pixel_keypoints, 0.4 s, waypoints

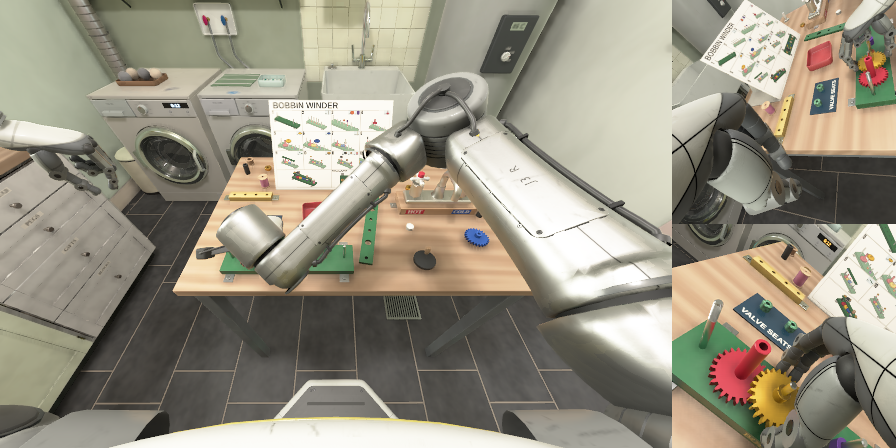R -167 73 567, -3 66 75, -13 -74 66, 58, tips 12 13 134, 26 88 135, 7 87 135, -11 46 60. L -507 -82 485, 0 67 75, -82 43 -38, 5, tips 16 -36 134, 17 -66 135, 7 -47 80, -11 -44 71. Base. Head 0 48. Camera 510, 0 -67 -75

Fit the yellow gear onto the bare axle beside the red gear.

R423480465433554464435511476t499496500i500506500m500506500r500499501 L214362500258446497276438503t500500500i501500500m500500500r500500500 B500500500 E500500
